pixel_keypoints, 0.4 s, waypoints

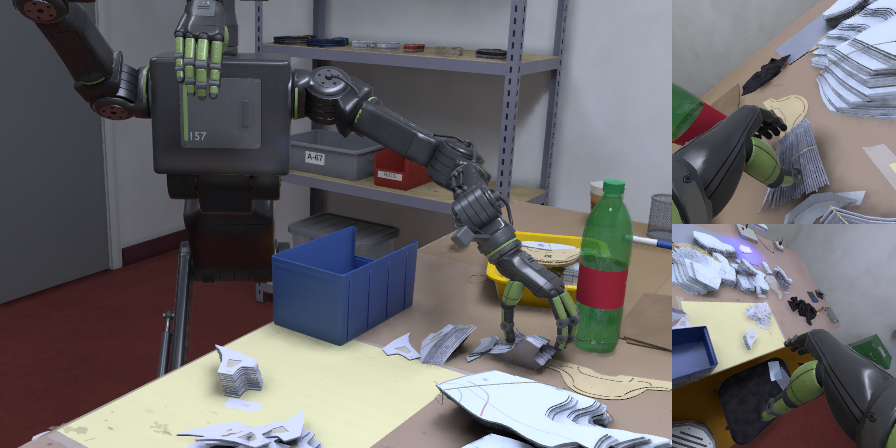R -198 -221 1292, -3 96 28, 5 29 -96, 96, tips 15 -12 123, 21 106 124, 4 106 125, -13 107 122, -28 104 102. L 312 179 1259, 2 99 15, -84 -6 53, 64, tips 15 -7 124, 21 -86 125, 4 -86 125, -12 -87 122, -27 -89 109. Camera 558, 2 -96 -28

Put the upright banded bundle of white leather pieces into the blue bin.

R376179500380288500373301500 L697566503671672502720683504t500500500i500500500m500500500r500500500l500500500
